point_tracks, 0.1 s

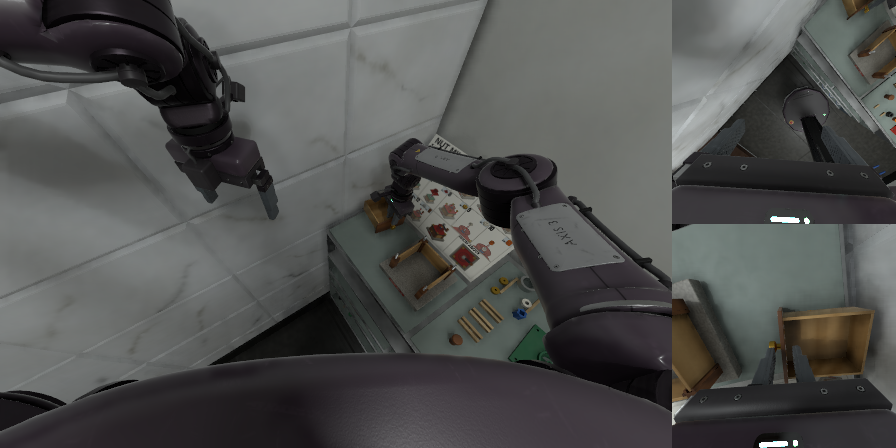R 202 -21 835, 0 58 82, -38 -76 53, 24. L -163 -36 398, 0 58 82, 95 25 -17, 110. Base. Camera 745, 0 -57 -82
0: (398.7, 194.6, 0.736)
1: (394.5, 221.9, 0.823)
2: (388.2, 212.7, 0.846)
10: (208.9, 141.3, 0.300)
11: (274.3, 210.8, 0.387)
12: (207.1, 193.4, 0.410)
base: (0.000, 0.000, 0.000)

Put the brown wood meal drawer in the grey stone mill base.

0: (397.6, 196.5, 0.745)
1: (393.5, 223.2, 0.832)
2: (387.4, 214.1, 0.855)
10: (208.8, 141.2, 0.301)
11: (274.1, 210.7, 0.388)
12: (207.1, 193.3, 0.410)
